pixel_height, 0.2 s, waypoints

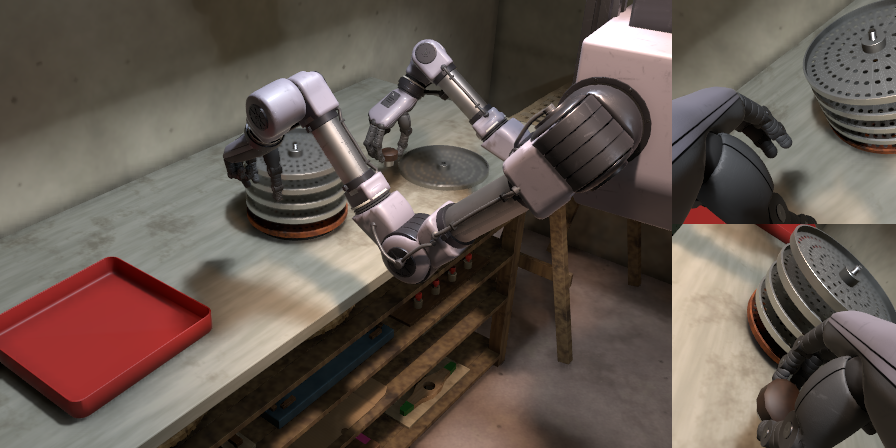R 114 756 1528, 0 100 1, -88 0 -48, 34, tips 16 22 124, 23 71 125, 5 71 125, -12 43 55, -28 40 51. L -135 665 1213, 10 99 6, 65 -2 -76, 64, tips 15 -7 124, 24 -86 126, 5 -86 125, -11 -40 66, -27 -38 60. Base. Camera 866, 0 52 85, 100 1 0

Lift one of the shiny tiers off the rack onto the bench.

R404182048499522501486t501528491i499486497m500486495r500500500l500500500 L263161203507519494489t500493500i499506500m500506500r500500500l500500500 B500500500
